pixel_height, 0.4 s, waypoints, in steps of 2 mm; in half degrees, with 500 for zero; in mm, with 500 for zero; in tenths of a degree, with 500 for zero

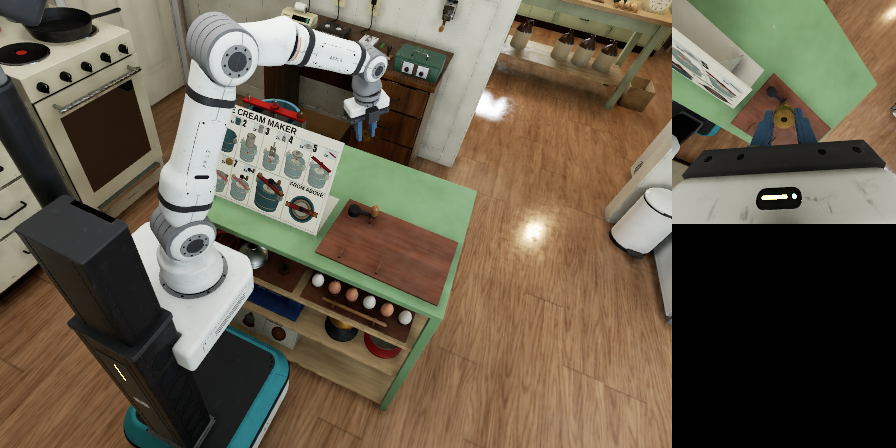R 154 636 937, 14 98 16, 90 -19 40, 29. Base. Camera 1751, 8 73 68, 99 -11 0

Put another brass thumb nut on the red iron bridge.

R337118554494447490471 B500500500
